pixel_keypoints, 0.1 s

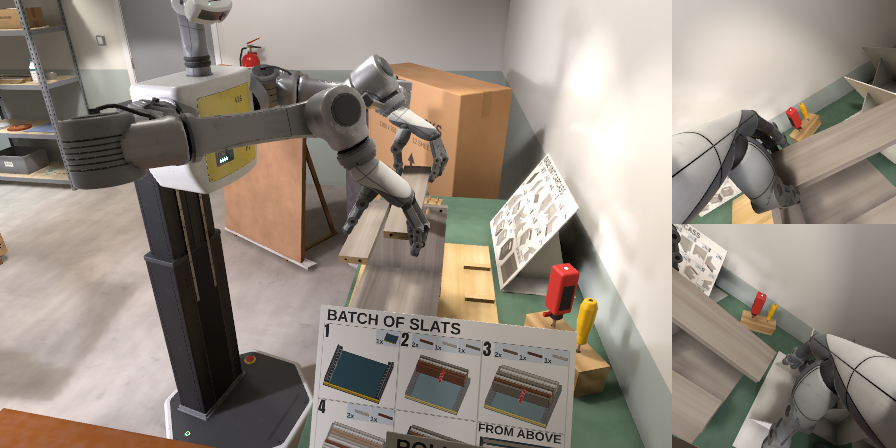R 81 18 844, -13 85 52, 96 24 -15, 104, tips 9 -10 133, 24 109 136, 6 112 136, -11 113 131. L 179 -111 1058, -1 95 30, -96 -9 25, 53, tips 13 -15 134, 26 -84 136, 6 -84 135, -11 -84 131. Base. Camera 1509, -3 -89 -45

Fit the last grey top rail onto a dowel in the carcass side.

R559422503514501502579525503t500500501i500503499m500500500r500500500 L583342503568422500594425504t506445479i496532491m499520494r500509498
